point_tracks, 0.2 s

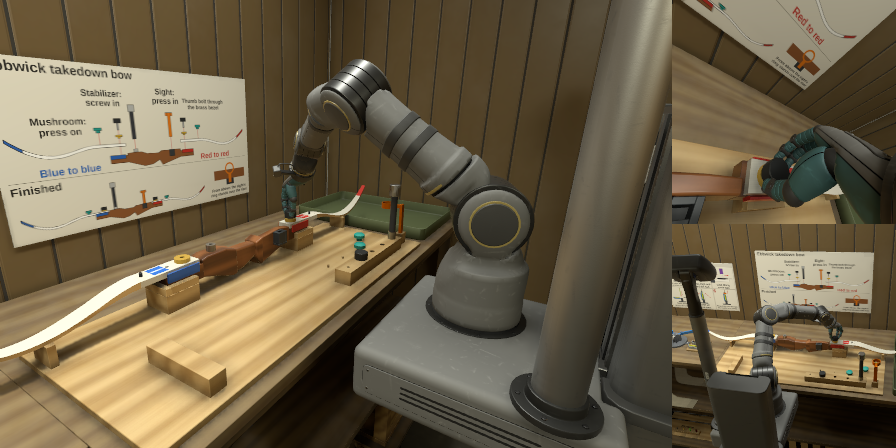R -121 -32 1020, -3 96 28, -41 -26 88, 24, tips 16 21 104, 20 58 105, 5 58 105. Base. Camera 388, 3 -96 -29
0: (289.6, 165.7, 0.987)
1: (292.2, 212.8, 1.001)
2: (287.3, 209.0, 1.039)
3: (0.016, 0.021, 0.104)
4: (0.020, 0.058, 0.105)
5: (0.005, 0.058, 0.105)
base: (0.000, 0.000, 0.000)

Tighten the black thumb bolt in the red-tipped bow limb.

0: (288.8, 165.9, 0.985)
1: (287.3, 212.3, 1.007)
2: (290.9, 209.5, 1.034)
3: (0.017, 0.047, 0.094)
4: (0.018, 0.042, 0.100)
5: (0.004, 0.044, 0.099)
